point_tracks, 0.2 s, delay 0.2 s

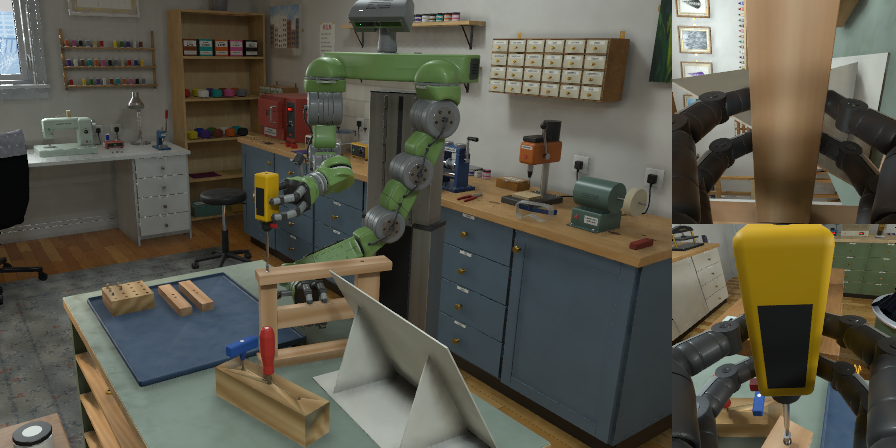R -157 -38 1384, -64 36 -68, -77 -19 61, 34, tips 19 -24 145, 18 26 145, -18 26 145, -18 -24 145. L -48 214 1507, 29 26 -92, -2 96 27, 42, tips 18 31 144, 18 -27 144, -18 -27 144, -18 31 144. Base. Camera 747, 2 -96 -28
0: (301.6, 189.3, 1.466)
1: (274.3, 208.2, 1.368)
2: (257.7, 204.0, 1.401)
3: (0.019, -0.024, 0.145)
4: (0.018, 0.026, 0.145)
5: (-0.018, 0.026, 0.145)
6: (-0.018, -0.024, 0.145)
10: (304.0, 291.9, 1.618)
11: (315.4, 321.3, 1.515)
12: (315.7, 298.0, 1.499)
13: (0.018, 0.031, 0.144)
14: (0.018, -0.027, 0.144)
15: (-0.018, -0.027, 0.144)
16: (-0.018, 0.031, 0.144)
base: (0.000, 0.000, 0.000)

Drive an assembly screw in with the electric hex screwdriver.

0: (301.4, 193.6, 1.467)
1: (271.3, 212.8, 1.375)
2: (259.4, 209.6, 1.399)
3: (0.019, 0.020, 0.118)
4: (0.018, -0.033, 0.094)
5: (-0.018, -0.034, 0.094)
6: (-0.018, 0.034, 0.100)
10: (304.4, 292.9, 1.619)
11: (316.0, 319.6, 1.514)
12: (316.2, 301.8, 1.502)
13: (0.018, -0.018, 0.117)
14: (0.021, 0.031, 0.100)
15: (-0.015, 0.031, 0.100)
16: (-0.015, -0.032, 0.102)
